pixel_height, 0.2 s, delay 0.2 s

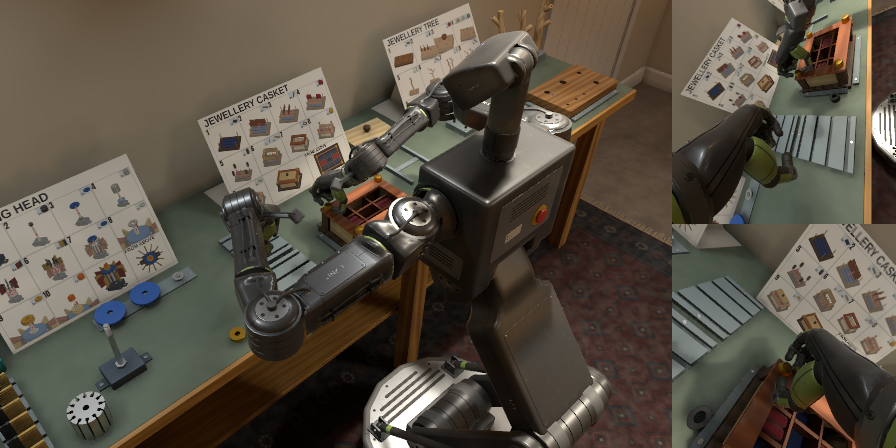R -31 1046 1226, -6 100 -3, -78 -3 62, 16, tips 17 25 106, 17 69 107, 7 44 74, -10 40 66, -21 39 60. L -156 965 1014, 1 100 1, -16 1 -99, 16, tips 17 -25 107, 18 -69 107, 6 -43 74, -10 -41 66, -21 -39 60. Base. Camera 1125, -1 67 75, 100 1 0

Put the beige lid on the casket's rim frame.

R327203095500500500510t499493500i499507500m500499499r500500500l500500500 L271243159500500500501t501501500i500500500m500500500r500500500l500500500 B500500500
